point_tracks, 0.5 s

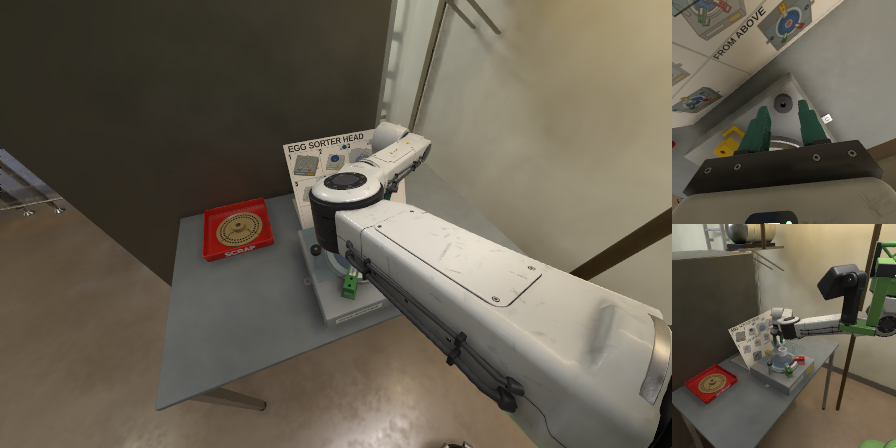R 136 -64 736, 0 66 75, 100 7 -6, 40. Base. Camera 1445, 0 -66 -75
0: (382.0, 173.1, 0.646)
1: (367.1, 202.9, 0.737)
2: (385.5, 204.0, 0.734)
base: (0.000, 0.000, 0.000)

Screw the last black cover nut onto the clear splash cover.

0: (381.0, 176.6, 0.656)
1: (366.4, 205.6, 0.747)
2: (384.5, 206.7, 0.744)
